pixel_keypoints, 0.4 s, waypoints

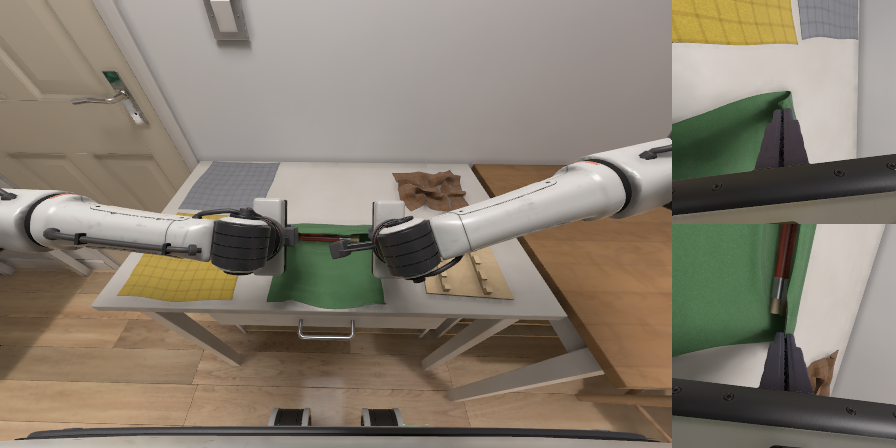R 91 22 530, 1 -2 100, 1 -100 -2, 2. L -112 17 533, 1 -3 100, 2 -100 -3, 2. Base. Head 0 48. Camera 1259, 0 -67 -74

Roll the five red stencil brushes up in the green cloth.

R546540517537527513537518510 L439537517453515511453523513 B500500500
